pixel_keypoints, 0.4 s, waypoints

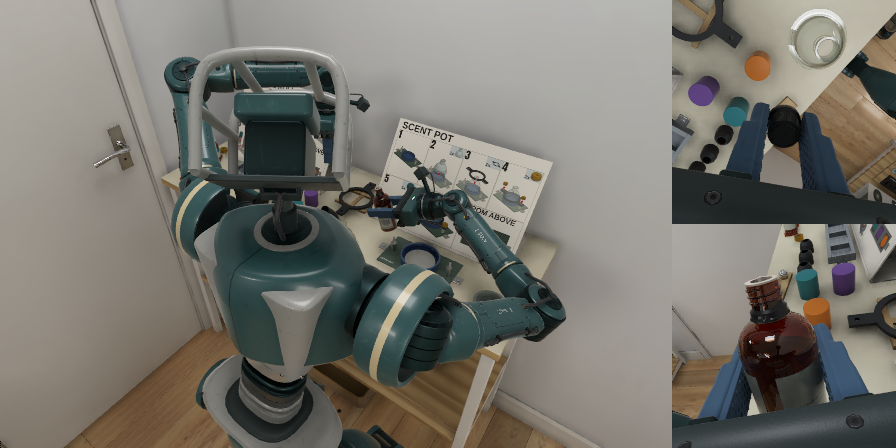R 104 -44 1150, -85 -1 53, 45 -56 70, 44. L -16 -174 1135, 3 78 62, -20 62 -76, 24. Base. Camera 855, -2 -77 -64

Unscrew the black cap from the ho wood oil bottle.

R619484451575514479585496472 L491330500491402503495391497 B500500500
